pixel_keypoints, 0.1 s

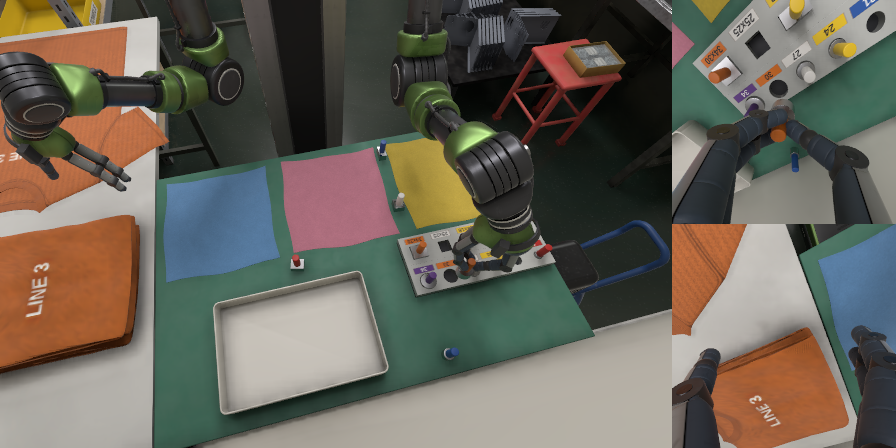R -504 -94 677, 0 46 89, 99 11 -5, 126, tips 0 -75 146, 12 74 147, -12 74 147. L 255 73 622, -7 52 85, 89 42 -19, 1, tips 0 9 144, 12 -5 145, -12 -12 146. Base. Camera 707, 0 -46 -89

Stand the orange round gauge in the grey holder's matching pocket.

R205368500217424500286434500 L655513559630561550623555549t500489495i500505498m500514494 B500500500
